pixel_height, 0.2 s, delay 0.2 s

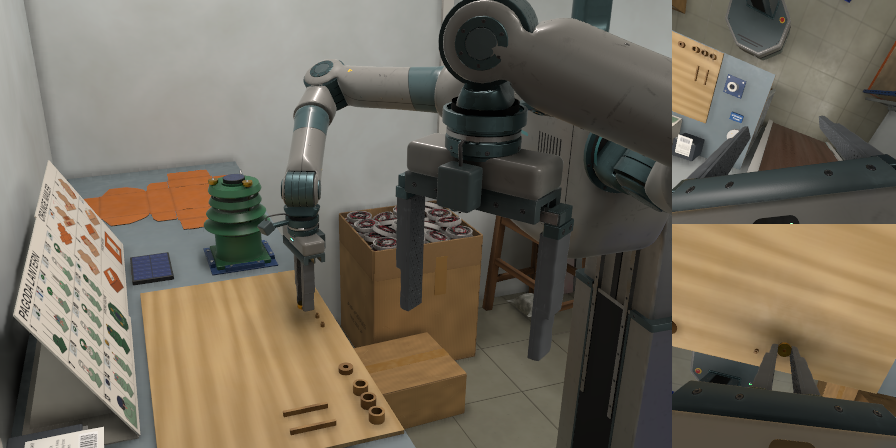R -81 723 1337, 0 100 0, -40 0 92, 23. L 121 332 576, 0 100 0, 75 0 -66, 128. Base. Camera 770, -1 38 93, 100 2 0

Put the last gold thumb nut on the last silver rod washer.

R295269100500474500477 L470317438 B500500500
